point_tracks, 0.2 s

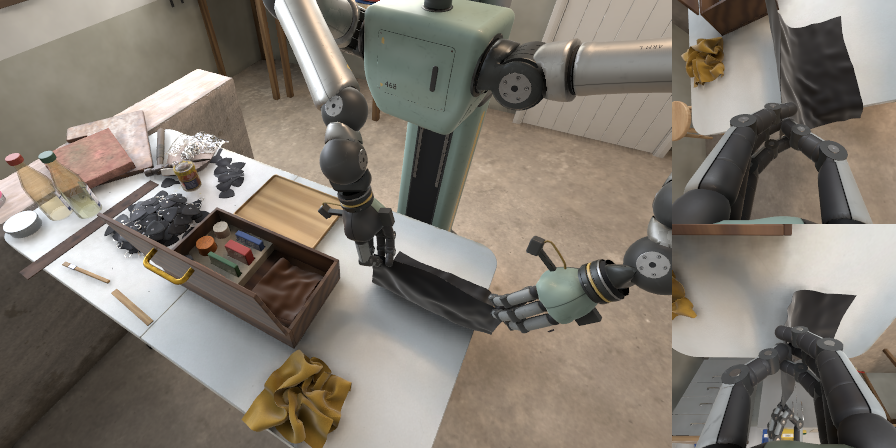R 84 70 717, 31 74 60, 42 -67 61, 0, tips 0 -4 144, 23 0 145, 0 12 149, -23 0 145. L 293 150 628, -52 42 74, 68 -32 66, 0, tips 0 5 144, 23 5 144, 0 -8 149, -23 5 144. Base. Camera 729, -4 -67 -74
0: (361.0, 212.7, 0.645)
1: (375.0, 261.6, 0.711)
2: (378.5, 254.4, 0.723)
3: (0.000, -0.004, 0.144)
4: (0.023, 0.000, 0.145)
5: (0.000, 0.012, 0.149)
6: (-0.023, 0.000, 0.145)
10: (571.2, 289.1, 0.539)
11: (504.1, 306.1, 0.634)
12: (499.9, 311.6, 0.621)
13: (0.000, 0.005, 0.144)
14: (0.023, 0.005, 0.144)
15: (0.000, -0.008, 0.149)
16: (-0.023, 0.005, 0.144)
base: (0.000, 0.000, 0.000)

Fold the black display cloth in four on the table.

0: (356.8, 222.7, 0.646)
1: (371.5, 270.3, 0.712)
2: (375.3, 262.7, 0.724)
3: (0.000, 0.004, 0.140)
4: (0.023, -0.001, 0.145)
5: (0.000, 0.000, 0.144)
6: (-0.023, 0.000, 0.144)
10: (565.8, 300.3, 0.537)
11: (500.4, 315.2, 0.634)
12: (495.9, 320.9, 0.621)
13: (0.000, -0.005, 0.139)
15: (0.000, 0.005, 0.144)
